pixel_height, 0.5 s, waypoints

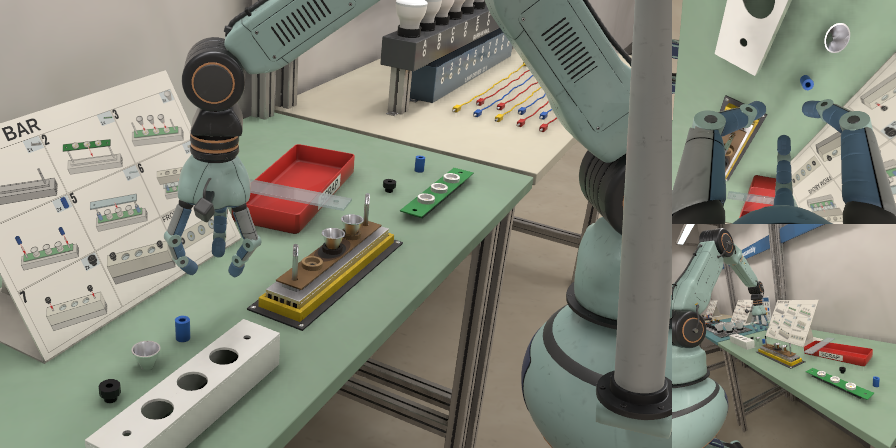R -133 531 941, -1 100 0, -86 -1 50, 48, tips 0 -32 146, 28 16 147, -28 16 147. Base. Camera 647, 2 45 89, 100 -5 0

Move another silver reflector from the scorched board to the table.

R320204132500500499501i500500500m499501500 B500500500
